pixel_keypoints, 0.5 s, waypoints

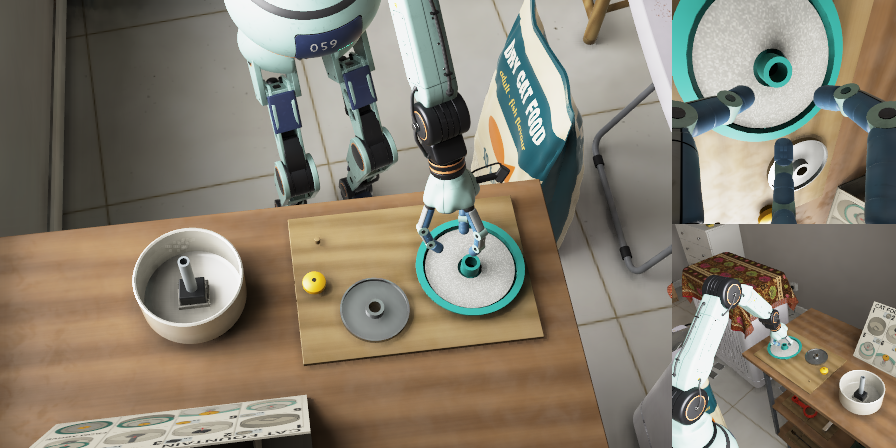R 212 28 1744, 18 78 59, -34 62 -71, 54, tips 0 -35 147, 31 18 146, -30 17 146. Base. Camera 1622, -1 -50 -87

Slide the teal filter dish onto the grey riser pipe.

R622441504637502504625545502t500500499i500501499m500500500
